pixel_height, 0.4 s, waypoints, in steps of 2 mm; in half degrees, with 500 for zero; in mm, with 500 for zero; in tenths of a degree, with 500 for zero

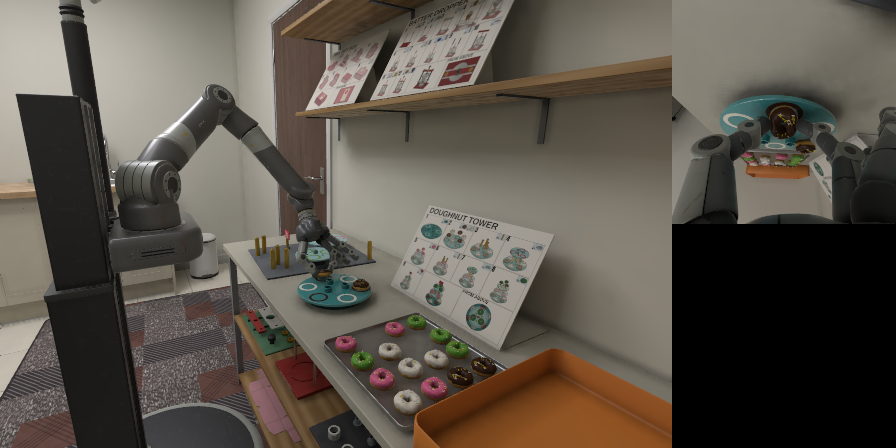R -46 425 1102, 28 85 -45, 85 0 53, 34, tips 0 -30 175, 30 122 159, 0 27 178, -30 122 159. Base. Camera 1246, 0 24 97, 100 0 0

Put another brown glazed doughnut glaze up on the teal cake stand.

R321269408500500500499t500500500i500499501m500499500 B500500500
